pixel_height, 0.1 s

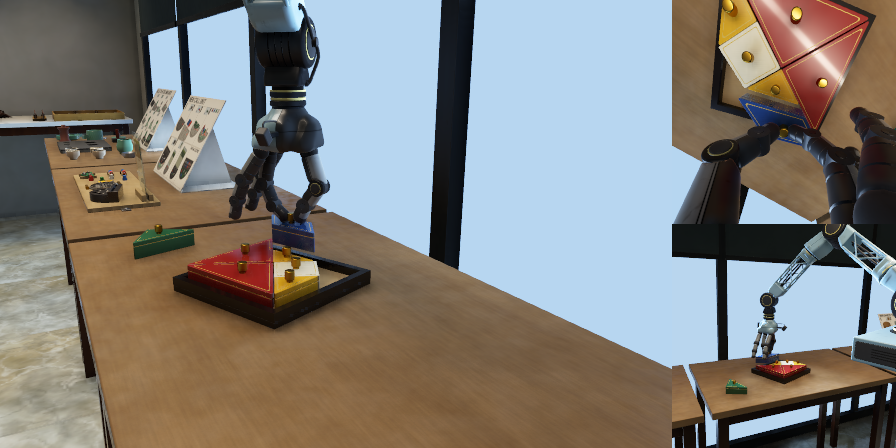R -77 231 955, 1 100 1, -91 1 41, 8, tips 0 -17 175, 30 95 176, 0 14 178, -30 100 175. Camera 346, 0 26 97, 100 0 0

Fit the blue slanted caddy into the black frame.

R291211113500499500492t500518492i500500500m500472486r500500500
